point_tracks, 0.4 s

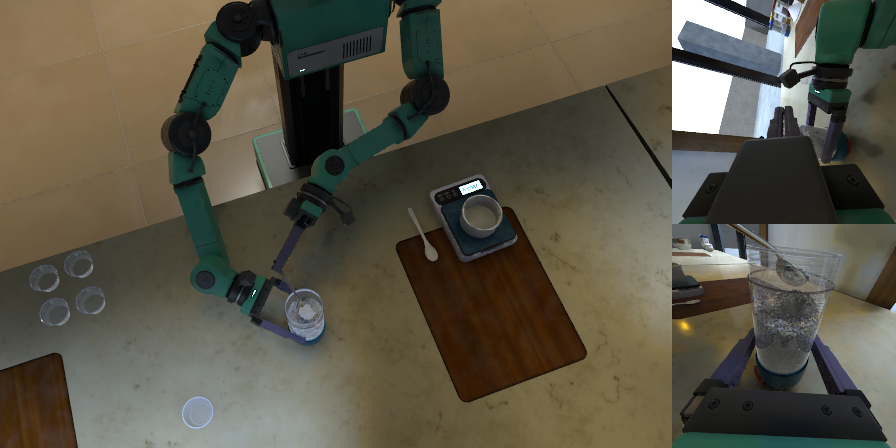R -60 205 1341, 90 44 6, -38 84 -38, 74. L -115 84 1264, -46 87 -16, -24 5 97, 2. Camera 1363, 0 -42 -91
0: (255.2, 295.8, 1.333)
1: (315.5, 300.4, 1.359)
2: (297.7, 340.5, 1.323)
10: (305.4, 212.6, 1.283)
11: (276.3, 265.1, 1.274)
12: (278.0, 265.2, 1.253)

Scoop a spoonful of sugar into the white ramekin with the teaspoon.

0: (255.1, 295.9, 1.333)
1: (314.8, 301.8, 1.358)
2: (298.2, 339.2, 1.324)
10: (302.7, 214.1, 1.311)
11: (275.6, 265.9, 1.287)
12: (275.9, 264.0, 1.268)
